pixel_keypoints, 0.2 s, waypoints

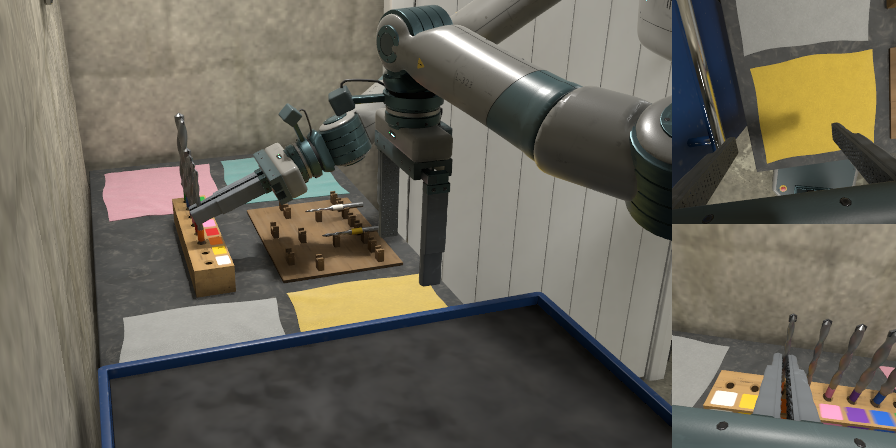R -214 -17 1210, -88 46 -9, -29 -39 87, 7. L 89 32 960, 1 91 41, -29 -39 87, 128. Camera 1378, -1 -91 -41

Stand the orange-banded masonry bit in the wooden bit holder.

R431432500365486503362480498 L573400500550500500594576500
